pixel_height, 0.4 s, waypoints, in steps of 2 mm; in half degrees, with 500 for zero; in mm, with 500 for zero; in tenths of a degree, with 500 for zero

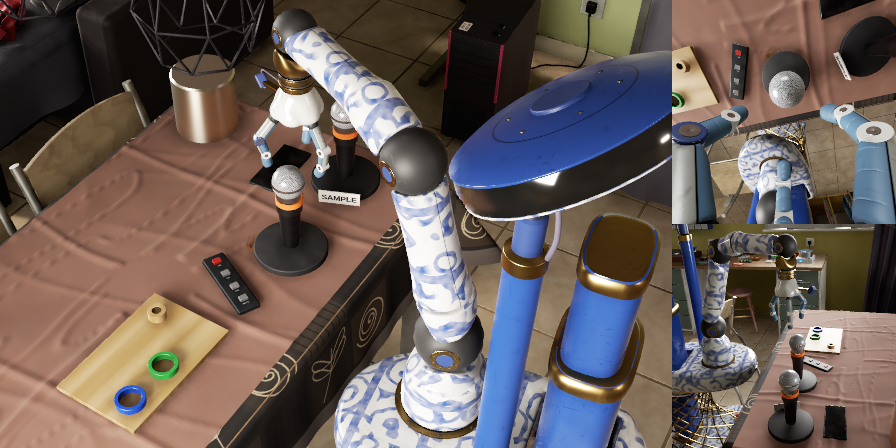R -68 1098 1360, -1 100 0, 97 1 25, 91, tips 0 -53 147, 47 27 147, -46 27 147. Base. Camera 2109, 0 68 73, 100 0 0

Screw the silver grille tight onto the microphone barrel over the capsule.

R298156506499500500501t500500500i499499499m500501500
